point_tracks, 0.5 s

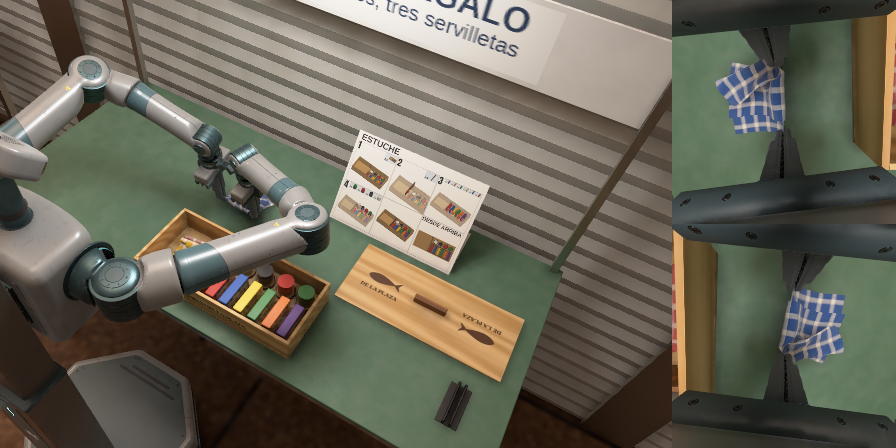R -252 -38 1758, -2 54 84, 52 -72 47, 2. L -366 -94 1793, -1 54 84, -47 74 -48, 2. Base. Camera 1390, 8 -64 -77
0: (250.0, 188.2, 1.657)
1: (252.2, 213.4, 1.753)
2: (256.3, 208.4, 1.763)
10: (213.6, 170.0, 1.691)
11: (218.0, 195.8, 1.787)
12: (221.9, 190.9, 1.798)
base: (0.000, 0.000, 0.000)

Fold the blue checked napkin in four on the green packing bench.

0: (244.0, 199.3, 1.652)
1: (246.4, 224.0, 1.747)
2: (250.8, 218.7, 1.758)
10: (207.3, 180.8, 1.686)
11: (211.9, 206.3, 1.781)
12: (216.0, 201.1, 1.792)
